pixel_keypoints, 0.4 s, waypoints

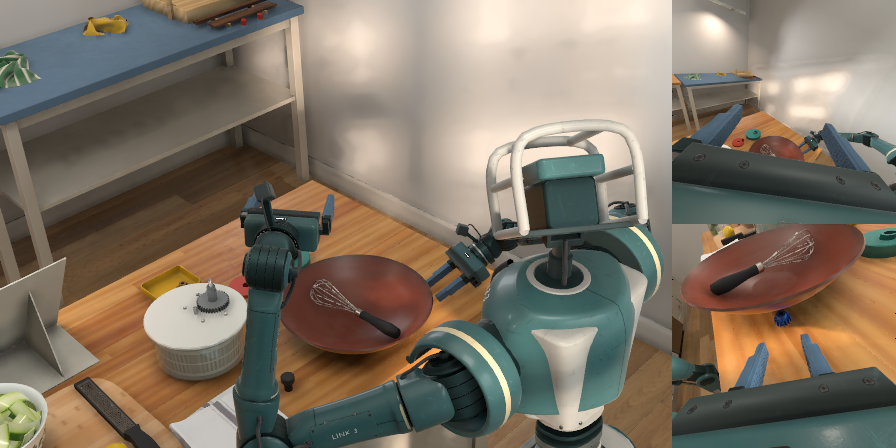R 234 153 2147, -79 61 0, -38 -49 78, 46. L -69 -38 1487, 13 -49 86, 99 7 -11, 110. Base. Camera 1345, -5 -84 -55

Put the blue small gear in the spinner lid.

R610570494575628494563605494 L443518500496468500418460500 B500500500
